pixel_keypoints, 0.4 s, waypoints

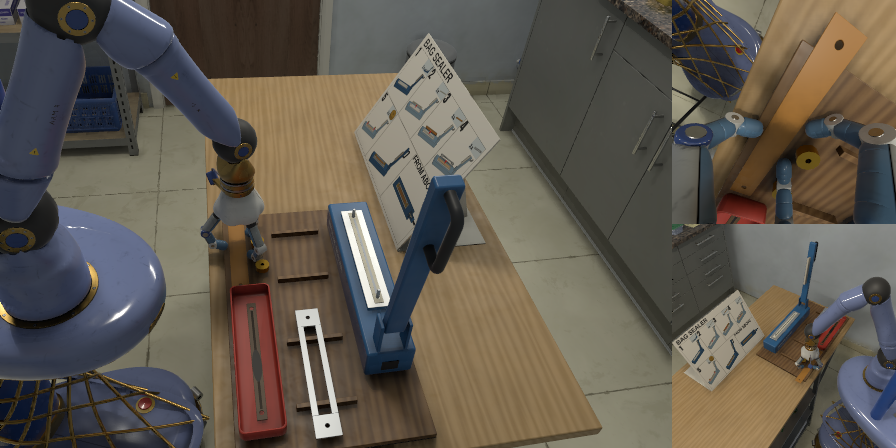R -185 44 1116, -7 73 68, 98 -7 18, 51, tips 0 -33 134, 29 17 134, -29 17 134. Base. Camera 818, 7 -73 -68

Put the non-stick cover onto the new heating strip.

R402465502391535503419532501t500506499i495496499m505496499 B500500500
